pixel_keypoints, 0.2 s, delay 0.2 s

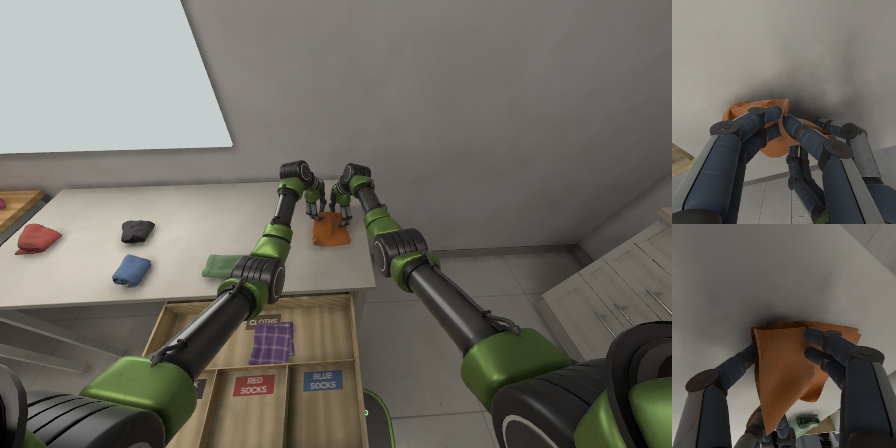R 9 -15 951, -9 83 56, 56 51 -66, 44, tips 0 -31 145, 12 30 146, -12 30 147. L -65 -35 913, 11 74 66, 52 -61 60, 0, tips 0 7 147, 12 -10 147, -12 -8 148. Base. Head -3 49. Camera 1531, 0 -66 -75

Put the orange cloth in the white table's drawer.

R504454496498488495505497506t500507500i500494500m500493500 Lt500484492i500511495m500513494 B500500500 E499501
